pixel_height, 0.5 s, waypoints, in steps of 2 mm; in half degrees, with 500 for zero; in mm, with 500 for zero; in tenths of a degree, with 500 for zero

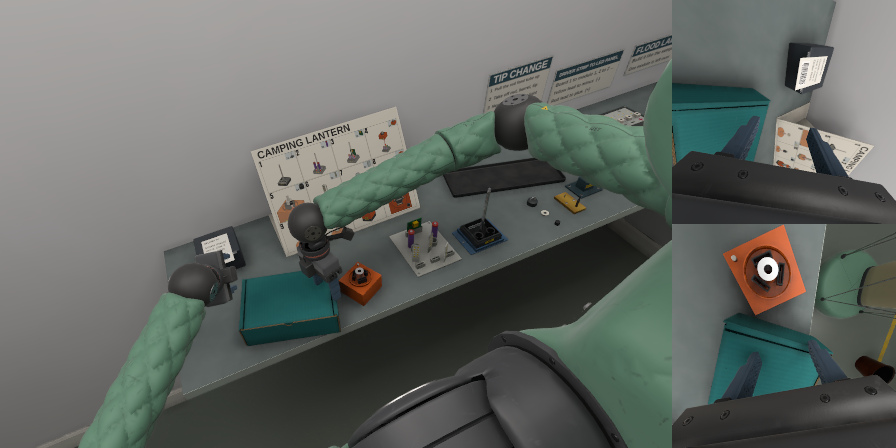R -107 831 620, 8 99 -10, 63 -13 -77, 65. L -334 746 618, -2 70 71, -15 -71 69, 66. Base. Camera 1805, -7 70 71, 99 10 0

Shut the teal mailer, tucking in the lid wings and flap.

R326284492500502499501 L207262508546509495500 B500500500
